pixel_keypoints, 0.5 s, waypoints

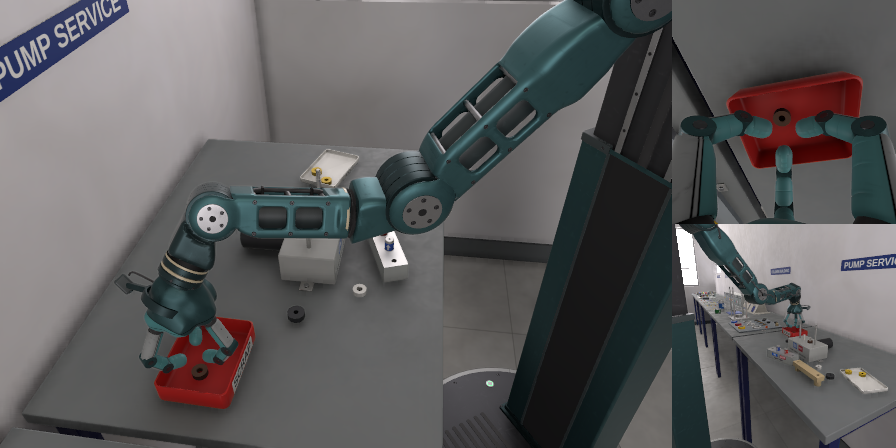R -206 194 801, 3 79 62, 77 -41 49, 29, tips 0 -23 136, 20 11 136, -19 11 136. Base. Camera 687, -3 -78 -62

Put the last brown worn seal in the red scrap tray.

R416437559409538562442526546t500501500i500501500m499500500 B500500500
